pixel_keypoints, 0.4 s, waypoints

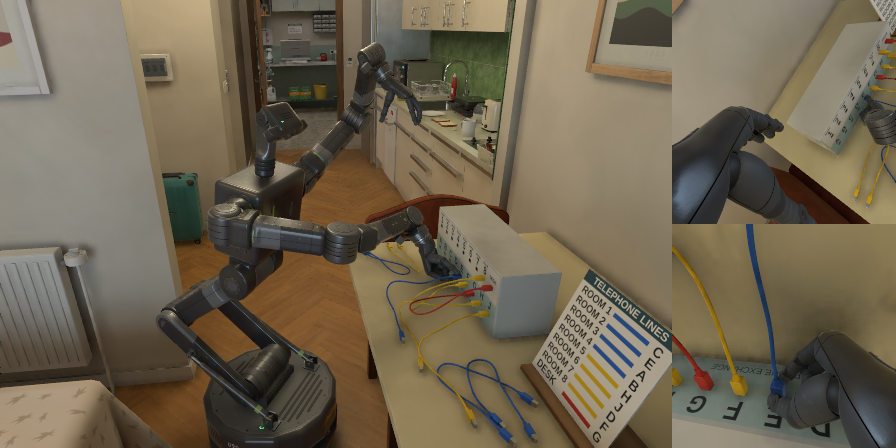R 365 156 1392, 80 38 -46, -12 86 49, 2, tips 17 35 124, 16 61 126, 7 45 63, -10 43 56, -22 42 51. L 207 -341 1490, 2 92 40, -91 -15 38, 96, tips 15 12 123, 21 -106 124, 4 -106 125, -13 -107 122, -28 -104 102. Base. Camera 1557, -2 -92 -40

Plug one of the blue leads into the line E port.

R583550500618568498615580502t498492500i499506499m500499506r500499504l500499504 L563288500 B500500500
